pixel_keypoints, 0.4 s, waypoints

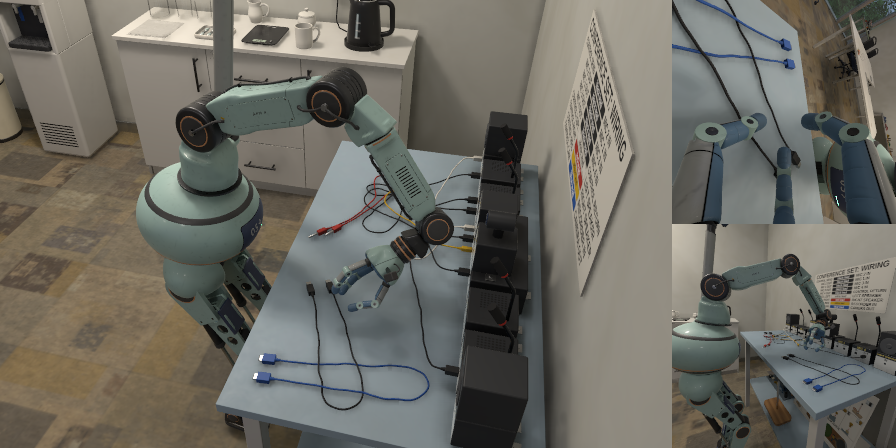R 21 159 1316, -78 62 12, -57 -77 29, 46, tips 0 -31 147, 27 16 147, -27 16 147. Base. Camera 1027, 0 -78 -62

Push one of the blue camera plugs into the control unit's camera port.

R518650390474707412466656423i500500500m500500500 B500500500
